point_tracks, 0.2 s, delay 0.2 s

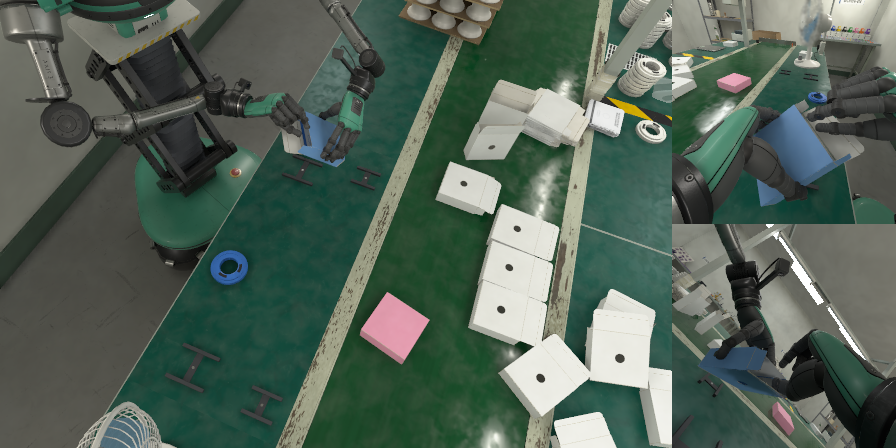R -85 -236 1140, 71 64 30, 65 -41 -64, 9, tips 15 29 125, 16 61 126, 6 43 73, -10 40 64, -22 40 58. L -37 -221 1187, -68 51 52, -16 -81 57, 96, tips 15 16 120, 21 -113 121, 4 -109 124, -13 -107 122, -28 -103 103. Base. Camera 1039, 6 -50 -86
0: (263.3, 91.5, 1.103)
1: (296.8, 129.9, 1.149)
2: (303.7, 123.6, 1.130)
3: (0.015, 0.029, 0.125)
4: (0.016, 0.061, 0.126)
5: (0.006, 0.043, 0.073)
6: (-0.010, 0.040, 0.064)
7: (-0.022, 0.040, 0.058)
10: (353.7, 106.7, 1.124)
11: (317.4, 121.2, 1.220)
12: (323.9, 153.0, 1.154)
13: (0.015, 0.016, 0.120)
14: (0.021, -0.113, 0.121)
15: (0.004, -0.109, 0.124)
16: (-0.013, -0.107, 0.122)
17: (-0.028, -0.103, 0.103)
base: (0.000, 0.000, 0.000)

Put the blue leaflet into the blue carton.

0: (257.3, 86.4, 1.085)
1: (291.5, 125.7, 1.131)
2: (298.7, 119.0, 1.112)
3: (0.015, 0.028, 0.125)
4: (0.015, 0.062, 0.126)
5: (0.006, 0.044, 0.075)
6: (-0.010, 0.040, 0.066)
7: (-0.022, 0.039, 0.059)
10: (353.7, 106.6, 1.124)
11: (317.4, 121.1, 1.220)
12: (324.0, 153.0, 1.154)
13: (0.013, 0.011, 0.122)
14: (0.021, -0.105, 0.124)
15: (0.005, -0.108, 0.123)
16: (-0.012, -0.102, 0.123)
